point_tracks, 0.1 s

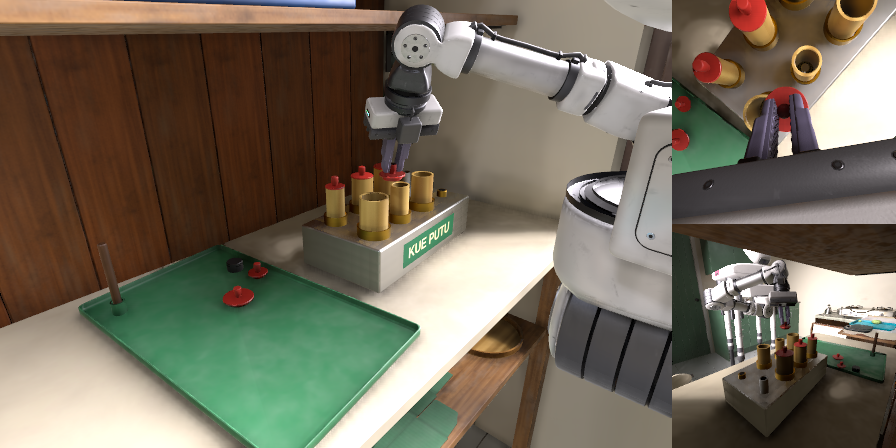R 99 -105 745, -6 66 75, 98 -10 17, 13. Base. Camera 420, -3 -92 -40
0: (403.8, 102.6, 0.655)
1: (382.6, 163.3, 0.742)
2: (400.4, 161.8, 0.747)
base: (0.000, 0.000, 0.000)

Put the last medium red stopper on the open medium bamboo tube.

0: (419.9, 96.7, 0.692)
1: (401.3, 154.8, 0.780)
2: (411.7, 153.9, 0.784)
